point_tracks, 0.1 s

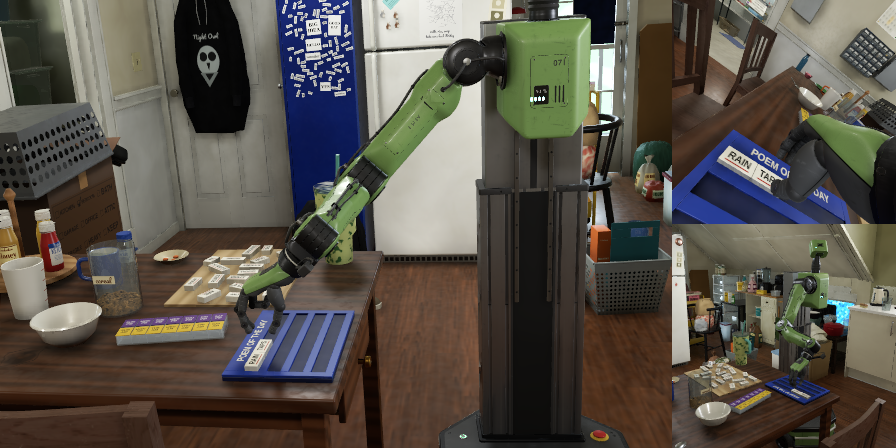R -149 204 1426, -4 95 31, -98 -9 16, 30, tips 14 24 124, 24 69 126, 7 69 125, -10 40 66. Base. Camera 653, -7 -96 -28
0: (260.2, 269.4, 1.389)
1: (272.2, 326.9, 1.422)
2: (247.8, 324.0, 1.430)
3: (0.014, 0.024, 0.124)
4: (0.024, 0.069, 0.126)
5: (0.007, 0.069, 0.125)
6: (-0.010, 0.040, 0.066)
base: (0.000, 0.000, 0.000)

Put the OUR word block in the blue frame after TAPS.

0: (276.2, 263.1, 1.373)
1: (288.4, 321.4, 1.406)
2: (263.2, 319.4, 1.411)
3: (0.015, 0.024, 0.124)
4: (0.024, 0.068, 0.126)
5: (0.006, 0.070, 0.125)
